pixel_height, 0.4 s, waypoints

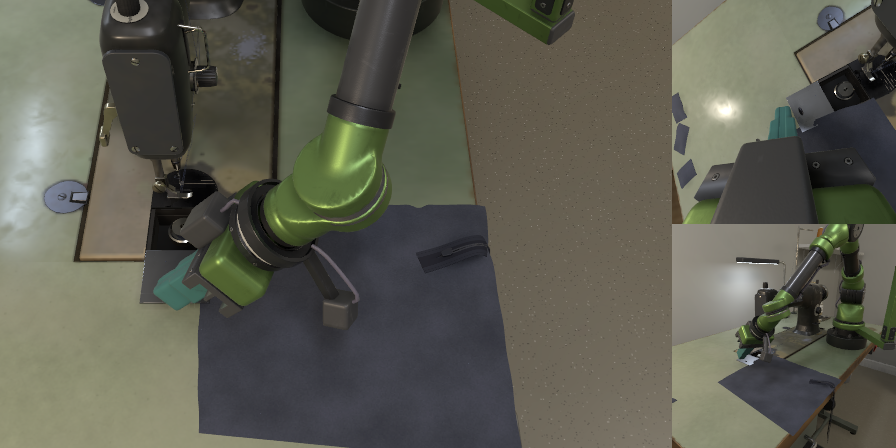R -126 665 401, -65 76 4, 26 17 95, 0. Camera 705, 2 82 58, 100 -2 0

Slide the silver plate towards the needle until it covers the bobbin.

R175284017500500500501
